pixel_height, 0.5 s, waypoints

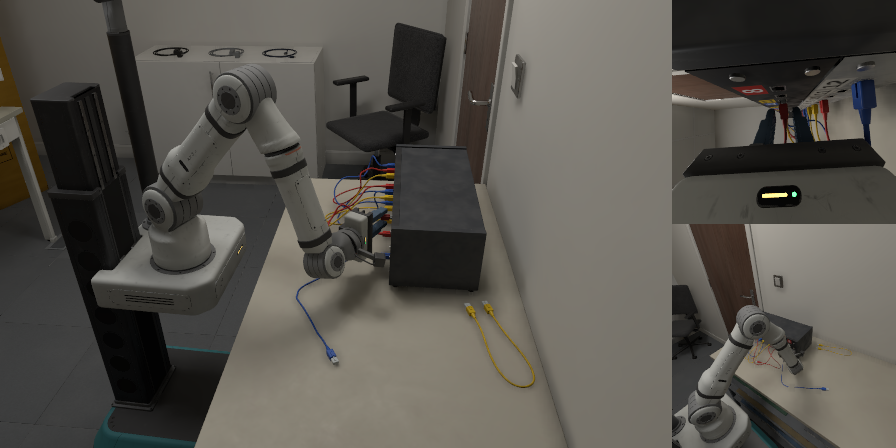R 100 632 1095, 59 0 80, 1 100 0, 24. Base. Camera 745, -1 51 86, 100 1 0

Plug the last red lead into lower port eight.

R375220113496499501500 B500500500
